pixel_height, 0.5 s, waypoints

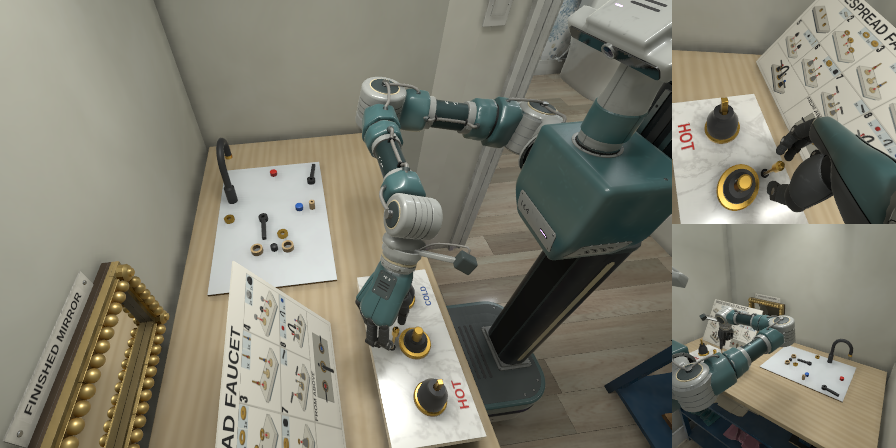R 93 598 283, 19 98 -2, -65 11 -75, 34, tips 15 22 125, 23 72 125, 7 72 126, -10 40 66, -21 39 59. Base. Camera 717, -2 74 68, 100 2 0

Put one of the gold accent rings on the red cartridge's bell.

R385313153500504501499t500500500i500500500m500500500r500500500l500500500 B500500500
